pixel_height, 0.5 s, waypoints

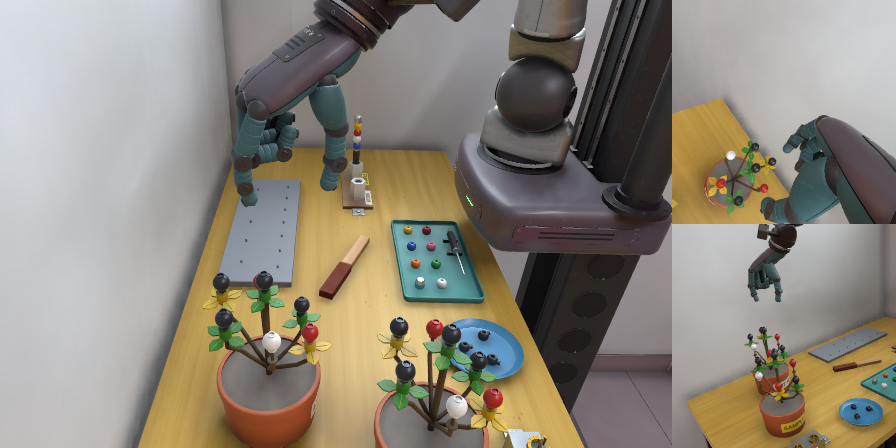R -34 221 404, 0 100 0, -91 0 -42, 40, tips 16 9 124, 15 84 126, 6 43 74, -10 40 66, -22 39 60. Camera 522, 2 54 84, 100 -3 0

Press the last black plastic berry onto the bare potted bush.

done
